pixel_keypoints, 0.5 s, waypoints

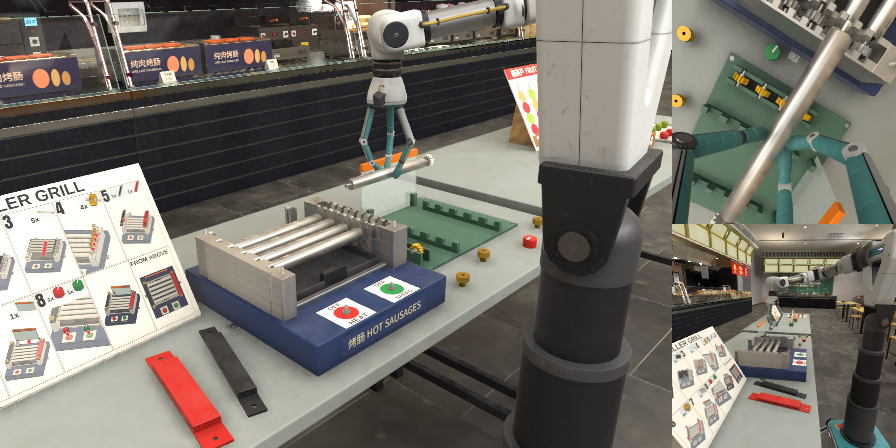R 108 -114 1275, 2 93 38, -70 -26 67, 13, tips 0 -26 198, 3 4 199, -5 4 198. Base. Camera 1326, -2 -93 -37

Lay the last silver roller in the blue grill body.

R505367332514466334499459341t500515496i482488491m517489492 B500500500
